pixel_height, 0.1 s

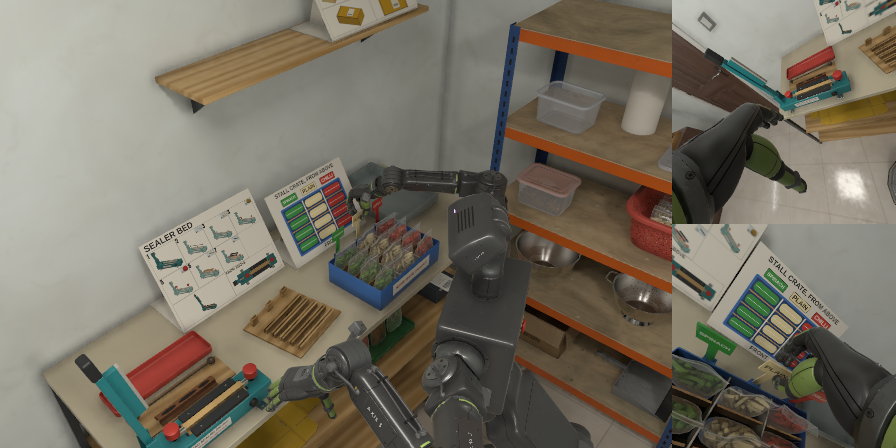R 31 1173 1620, -9 99 9, -74 -13 66, 21, tips 15 29 124, 23 65 125, 6 65 125, -10 40 66, -22 39 59. L -99 1016 749, 0 100 0, 93 0 -37, 96, tips 15 12 123, 21 -106 124, 4 -106 125, -13 -107 122, -28 -104 102. Base. Camera 1361, -2 60 80, 100 4 0

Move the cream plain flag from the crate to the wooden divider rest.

R357213186500500500501t500500501i500501500m500500500r500500500l500500500 L304404345 B500500500
